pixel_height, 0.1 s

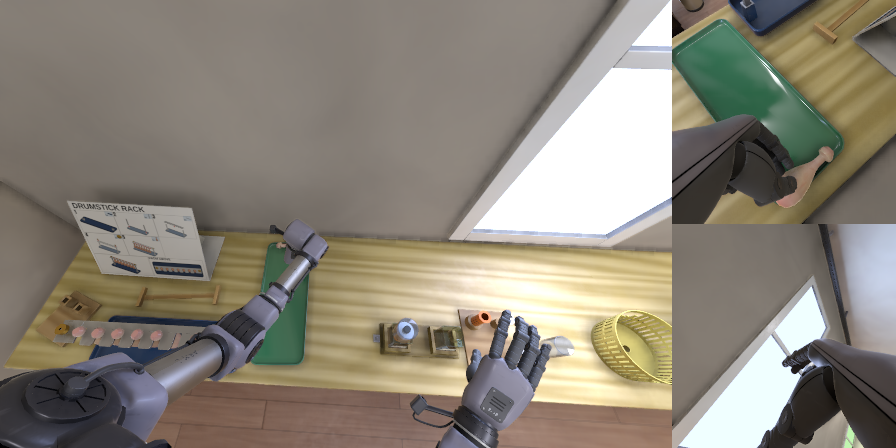R 296 524 78, 53 45 71, 25 -89 38, 96, tips 15 -12 123, 26 105 124, 5 106 125, -16 106 122, -40 102 103. L -161 863 446, -7 71 70, 21 -68 71, 9, tips 15 -35 124, 21 -58 126, 5 -58 125, -11 -40 66, -27 -37 59. Base. Camera 938, 0 84 54, 100 0 0

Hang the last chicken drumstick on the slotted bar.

R493337414i500500500r500500500 L292246075500500500492t500496500i499506500m500505500r500500500l500500500 B500500500
